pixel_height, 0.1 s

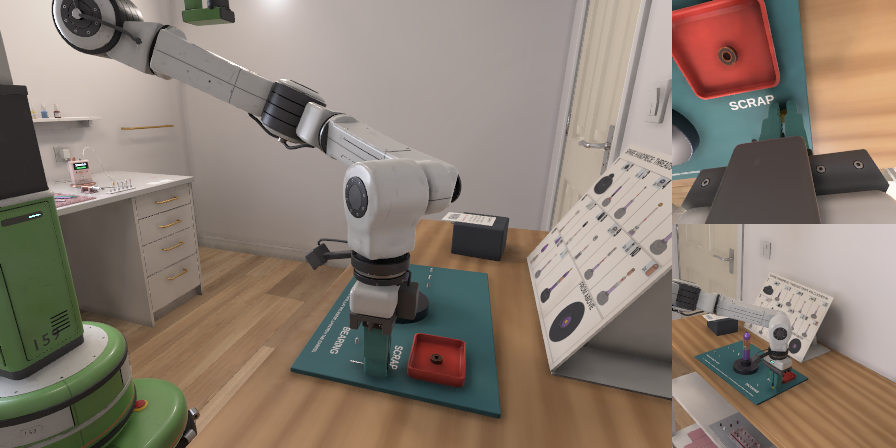R 52 319 427, 0 100 0, -32 0 -95, 8. Base. Camera 340, 0 29 96, 100 0 0

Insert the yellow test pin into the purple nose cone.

R378335056499500495492 B500500500
